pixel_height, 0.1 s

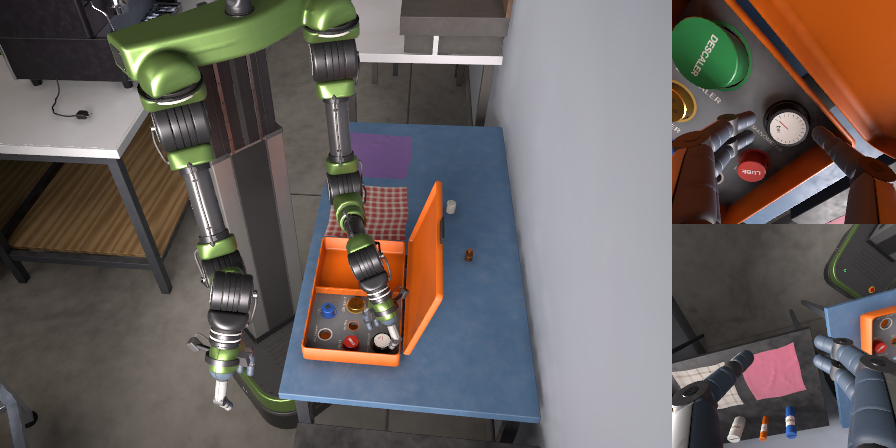R -254 1053 602, 1 100 0, 30 0 95, 66, tips 0 -42 145, 12 41 147, -12 40 146. L 64 1280 875, 0 100 0, 56 0 -83, 62, tips 0 40 145, 12 -39 146, -12 -41 146. Base. Camera 1334, -3 70 71, 100 5 0

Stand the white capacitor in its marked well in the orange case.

Rt500500500i500500500m500500500 L381311090499482502501t500500500i500500500m500501500 B500500500
